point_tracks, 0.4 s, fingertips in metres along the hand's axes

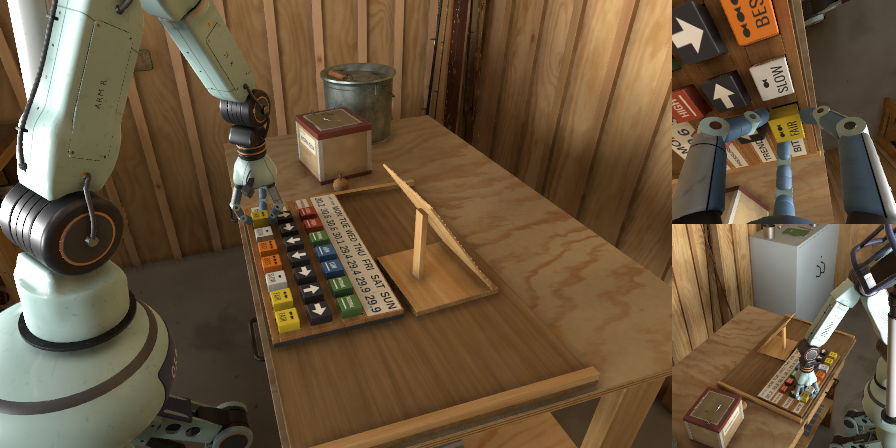R -168 -22 1031, 3 81 58, -86 -27 42, 40, tips 0 -28 147, 25 14 146, -24 14 147. Base. Camera 586, -4 -85 -53
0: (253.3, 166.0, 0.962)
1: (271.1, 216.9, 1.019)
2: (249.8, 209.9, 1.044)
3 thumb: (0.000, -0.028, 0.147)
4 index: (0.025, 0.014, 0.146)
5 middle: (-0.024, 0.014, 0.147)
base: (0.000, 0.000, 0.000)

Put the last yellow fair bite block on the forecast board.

0: (254.1, 170.8, 0.968)
1: (269.0, 220.2, 1.028)
2: (253.1, 214.9, 1.047)
3 thumb: (0.000, -0.025, 0.146)
4 index: (0.023, 0.013, 0.146)
5 middle: (-0.023, 0.012, 0.146)
